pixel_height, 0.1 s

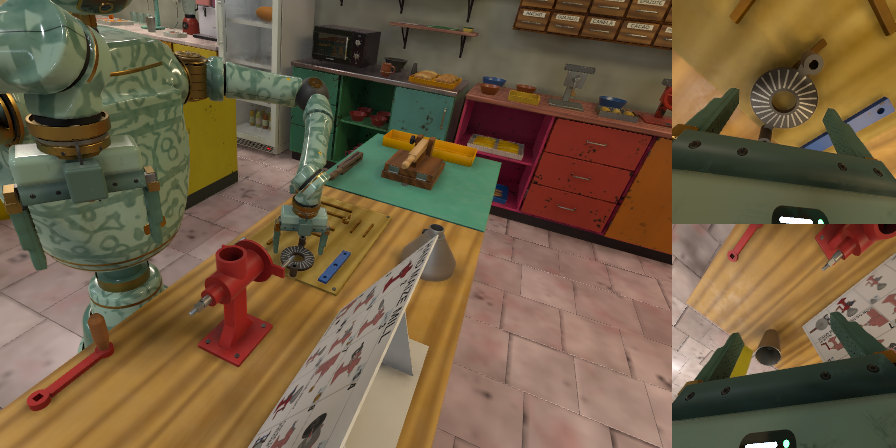R -251 282 380, 0 100 0, 82 0 57, 110. L -39 582 831, -9 99 8, 98 7 17, 107. Base. Camera 622, 5 51 86, 99 -10 0

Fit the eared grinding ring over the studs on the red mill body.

R100242340 L297252026500500499500 B500500500
